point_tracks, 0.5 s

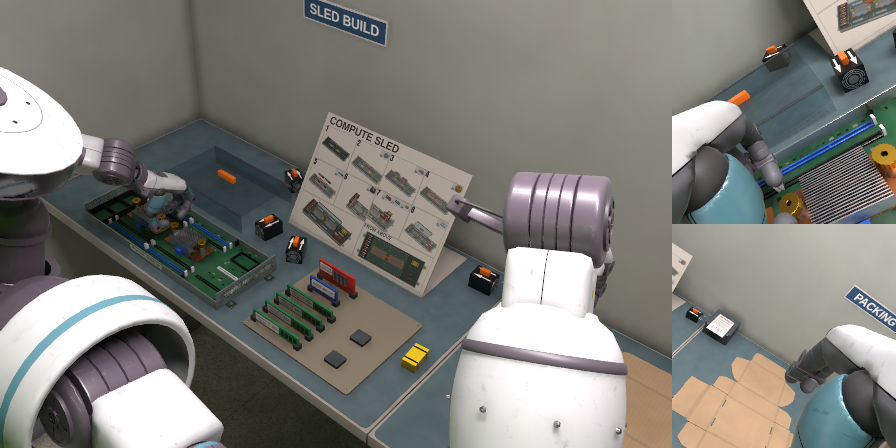R 251 113 856, -2 80 60, 67 -44 60, 119, tips 21 -14 152, 30 130 154, 6 130 155. L -398 -4 1775, -3 79 61, -61 47 -64, 16, tips 24 -33 133, 26 -84 135, 9 -55 92. Base. Camera 1133, 2 -80 -60
0: (571.7, 239.2, 0.784)
1: (518.9, 351.6, 0.814)
2: (576.9, 290.3, 0.899)
3: (0.021, -0.014, 0.152)
4: (0.030, 0.130, 0.154)
5: (0.006, 0.130, 0.155)
10: (165.9, 180.4, 1.702)
11: (165.9, 224.8, 1.764)
12: (177.0, 217.9, 1.787)
13: (0.024, -0.033, 0.133)
14: (0.026, -0.084, 0.135)
15: (0.009, -0.055, 0.092)
base: (0.000, 0.000, 0.000)

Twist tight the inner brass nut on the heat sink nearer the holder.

0: (571.7, 238.9, 0.784)
1: (518.9, 351.4, 0.815)
2: (576.9, 290.1, 0.899)
10: (166.9, 186.4, 1.708)
11: (169.1, 231.3, 1.767)
12: (175.9, 222.5, 1.795)
13: (0.025, -0.032, 0.133)
15: (0.009, -0.055, 0.093)
